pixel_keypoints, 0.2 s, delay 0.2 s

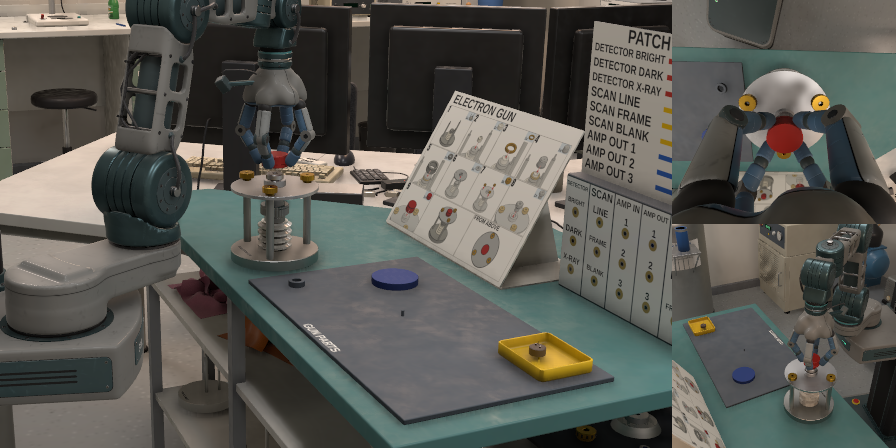R -109 -121 1889, -2 96 29, 33 -27 90, 39, tips 0 -28 157, 29 0 157, 0 30 157, -29 0 157. Base. Camera 625, 2 -96 -29

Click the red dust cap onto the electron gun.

R439312502434415505444407498t500521491i470500485m500469484r529500485 B500500500
